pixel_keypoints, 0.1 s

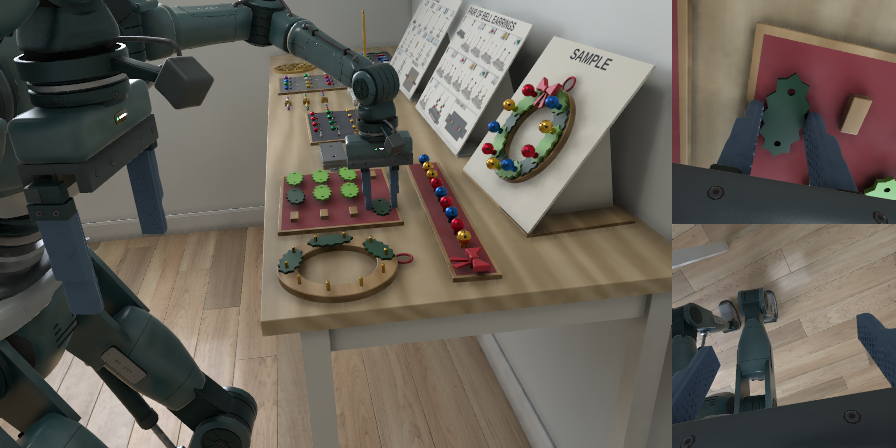R -164 22 459, 7 90 43, -11 44 -89, 110. L 80 -40 1066, 7 90 44, -100 8 0, 33. Base. Camera 1253, -7 -90 -43

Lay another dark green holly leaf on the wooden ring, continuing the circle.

R248311500 L541368500531467500557464500 B500500500
